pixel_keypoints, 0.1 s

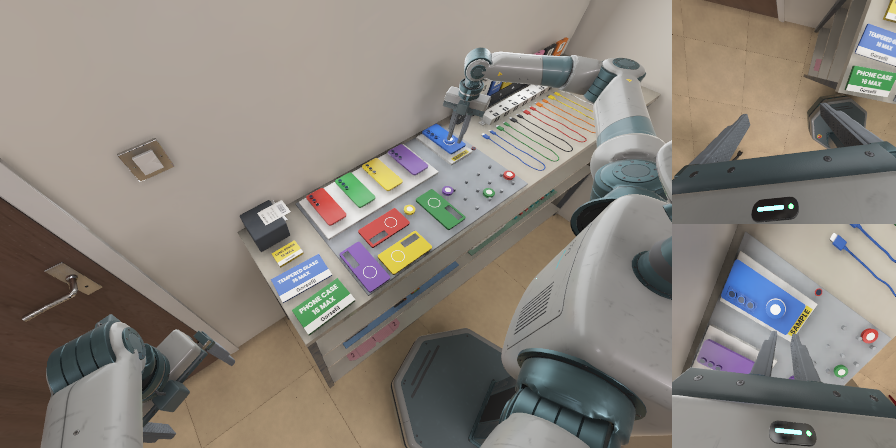R 420 -306 1110, 6 57 82, 85 40 -34, 26. L -243 300 558, 6 57 82, 58 -69 43, 128. Base. Camera 866, -6 -57 -82

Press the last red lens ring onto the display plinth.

R643324527627364526639370524 L328734500 B500500500
